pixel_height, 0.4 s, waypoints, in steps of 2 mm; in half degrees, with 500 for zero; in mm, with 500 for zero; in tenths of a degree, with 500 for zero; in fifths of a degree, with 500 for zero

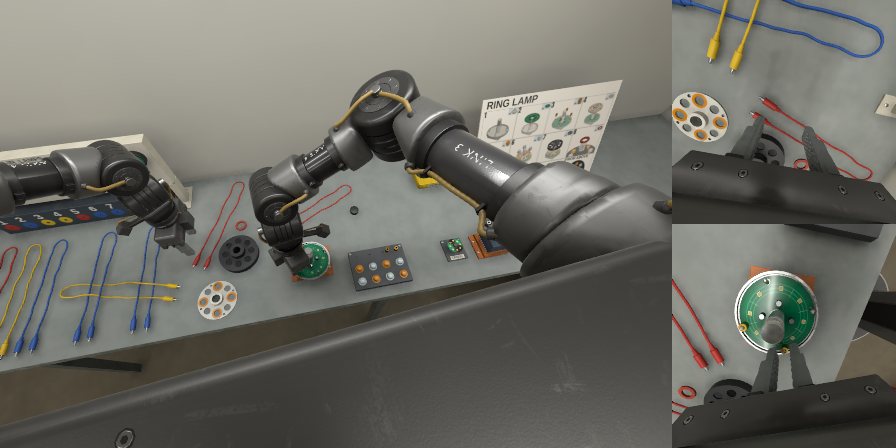R -108 691 277, -1 100 0, 55 0 -84, 17. L -387 671 336, 1 100 0, -19 0 98, 53. Base. Head -15 60. Camera 1544, 0 87 50, 100 0 0

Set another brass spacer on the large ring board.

R297256447500497500503 L189240436500500500500 B500500500
